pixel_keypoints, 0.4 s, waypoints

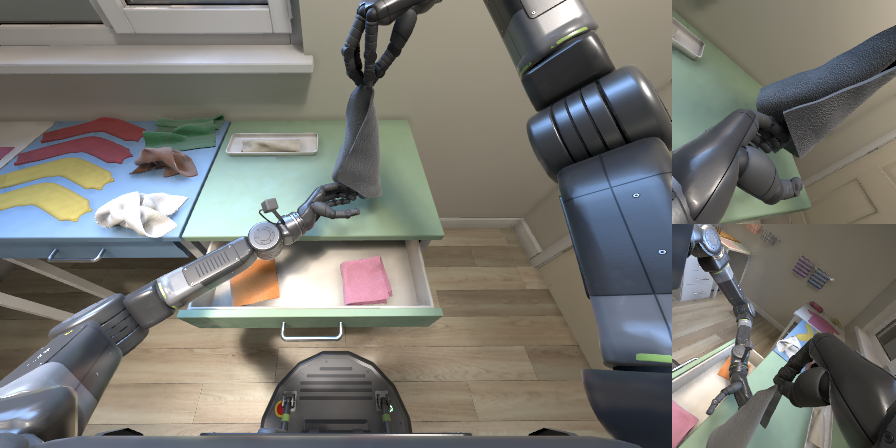R 56 -233 386, -22 71 67, -93 5 -36, 0, tips 10 45 123, 19 51 126, 4 62 124, -13 52 122, -28 54 109. L 42 -56 568, 100 0 0, 0 82 -57, 50, tips 15 -14 124, 21 -79 125, 4 -79 125, -13 -79 121, -27 -81 110. Base. Head 0 48. Camera 1291, 0 -58 -82

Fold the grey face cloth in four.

R562138500t507517493i500487495m500499500l500500500 L467463501517482497516446504t500500500i500500500m500500500l500500500 E499500
